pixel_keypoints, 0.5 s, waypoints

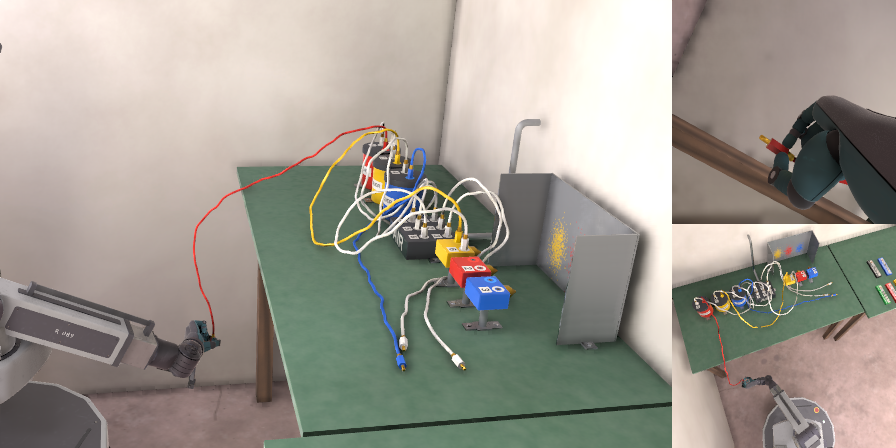R -351 327 2204, 65 -6 76, -74 -29 61, 0, tips 18 36 105, 19 57 103, 7 32 70, -8 29 64, -17 31 57. Base. Camera 1518, 5 -92 -38

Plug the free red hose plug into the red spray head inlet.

R346651490t500509494i502491494m500500500r500500499l501500501 B500500500
